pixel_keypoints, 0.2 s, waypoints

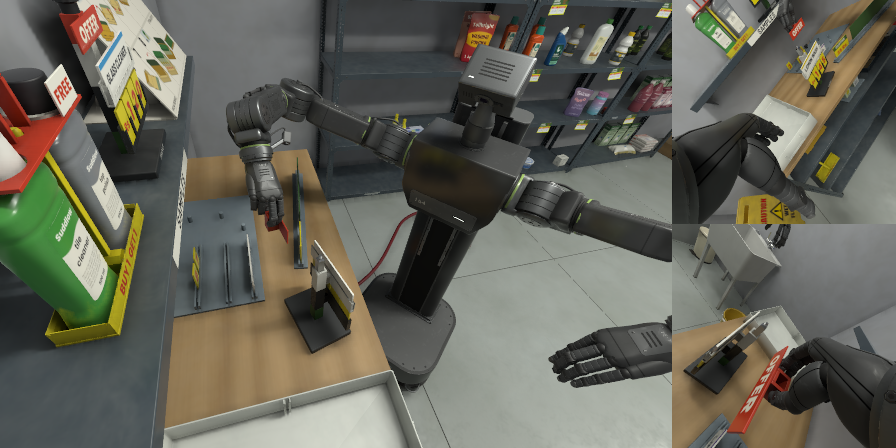R -139 -16 685, -15 77 62, 47 61 -64, 20, tips 13 24 105, 20 56 105, 5 56 106, -9 35 47, -18 35 43. L 379 210 487, -7 72 69, 100 8 2, 81, tips 13 10 103, 18 -89 104, 3 -90 105, -11 -90 102, -24 -88 86. Base. Camera 1609, 7 -71 -70

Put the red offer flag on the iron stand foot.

R452416415451489426456500439t501512496i499495499m500493497r500500500l500500500 L809647500783711500718704500 B500500500
